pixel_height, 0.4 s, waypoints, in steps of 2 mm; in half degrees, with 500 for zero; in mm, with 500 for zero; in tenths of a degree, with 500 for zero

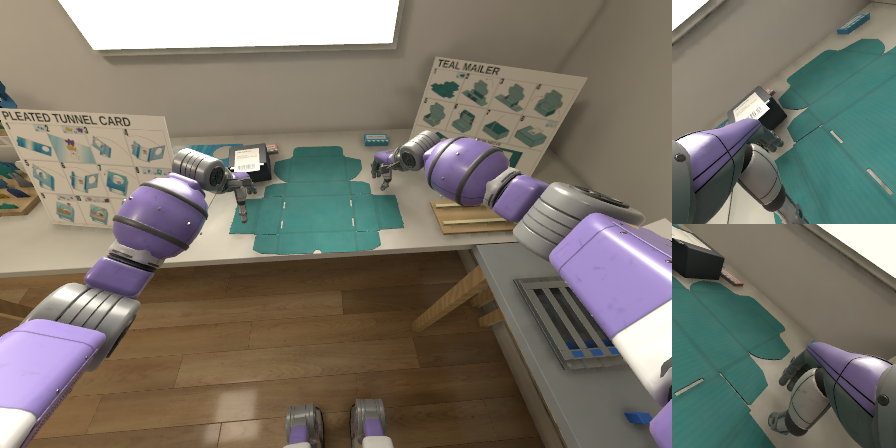R 140 495 539, -2 100 7, -31 -7 95, 40, tips 15 19 124, 21 74 126, 4 74 125, -12 75 122. L -256 493 437, 0 100 -7, 5 -7 -100, 96, tips 15 12 123, 21 -106 124, 4 -106 125, -12 -107 122. Base. Camera 1328, 0 80 59, 100 0 0

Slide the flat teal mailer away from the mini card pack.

R378182411500500500501t500500500i500500500m500500500r500500500 L248205413500500500500 B500500500
